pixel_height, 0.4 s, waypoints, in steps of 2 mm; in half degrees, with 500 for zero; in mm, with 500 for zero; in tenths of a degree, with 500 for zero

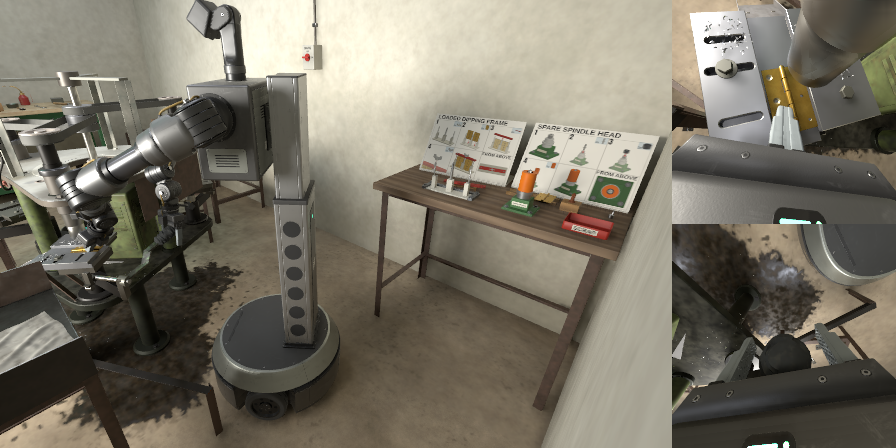R -676 684 1240, -8 99 -12, 83 1 -56, 82. L -943 665 1130, -61 77 21, 32 0 95, 0. Base. Camera 1330, 0 44 90, 100 0 0

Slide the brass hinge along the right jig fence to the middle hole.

R171239323 L084248331500500500501 B500500500
